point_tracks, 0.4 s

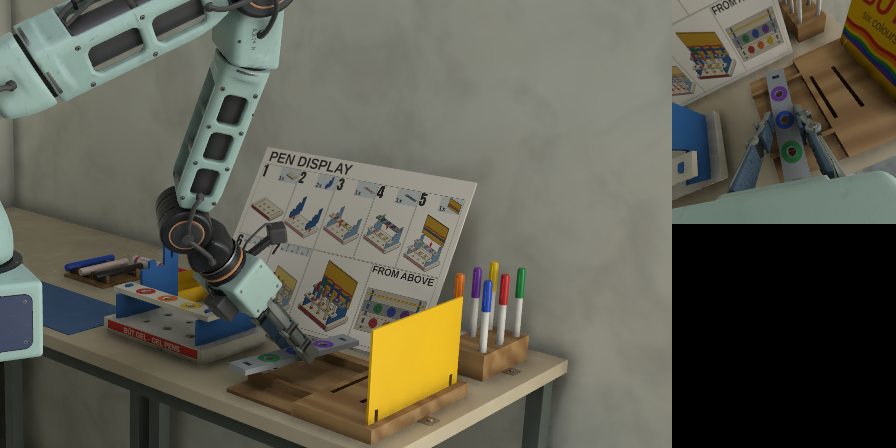R -59 169 1563, 47 63 62, 66 21 -72, 35. Base. Camera 567, 5 -97 -23
0: (249.0, 293.2, 1.488)
1: (281.2, 337.8, 1.582)
2: (305.9, 348.9, 1.543)
base: (0.000, 0.000, 0.000)

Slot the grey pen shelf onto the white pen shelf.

0: (189.4, 273.1, 1.504)
1: (241.9, 326.4, 1.567)
2: (246.9, 330.8, 1.550)
